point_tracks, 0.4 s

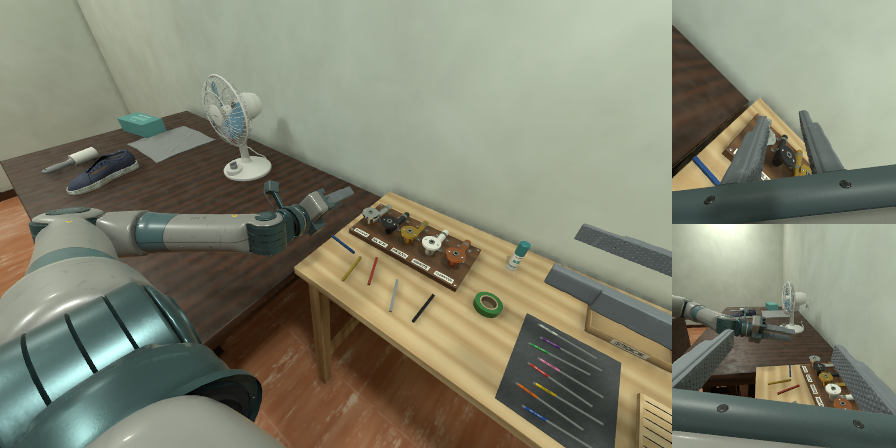R 301 38 350, -66 -43 61, 75 -32 58, 128. L 17 -70 732, 58 -34 74, 58 -47 -67, 40. Camera 602, 0 -76 -65
0: (720.1, 312.9, 0.277)
1: (559.0, 279.0, 0.307)
2: (588.7, 232.6, 0.393)
10: (312.1, 210.5, 0.644)
11: (348.4, 190.1, 0.712)
12: (334.7, 202.2, 0.752)

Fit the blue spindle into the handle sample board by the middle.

0: (720.3, 313.1, 0.277)
1: (559.1, 279.2, 0.307)
2: (588.8, 232.6, 0.393)
10: (327.2, 212.5, 0.641)
11: (348.1, 203.1, 0.749)
12: (331.5, 217.1, 0.764)
